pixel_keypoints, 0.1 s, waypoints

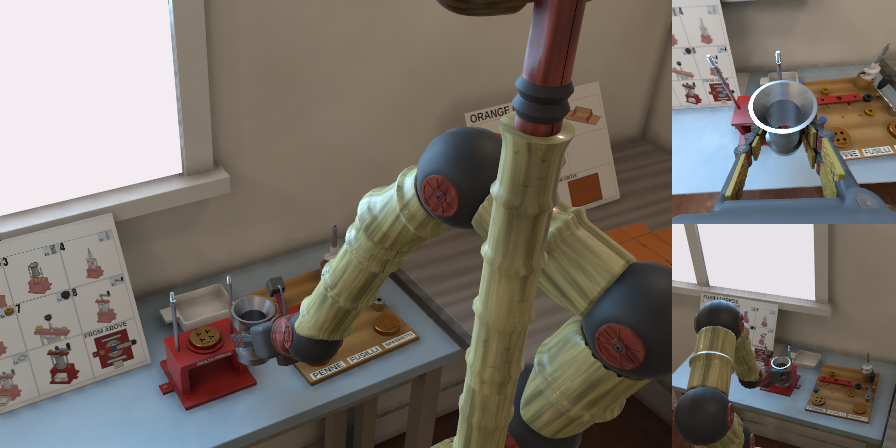R -143 193 1443, -40 11 91, 88 -25 41, 51. Camera 1118, 3 -83 -55

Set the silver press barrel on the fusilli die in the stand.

R411662499374669500406653498
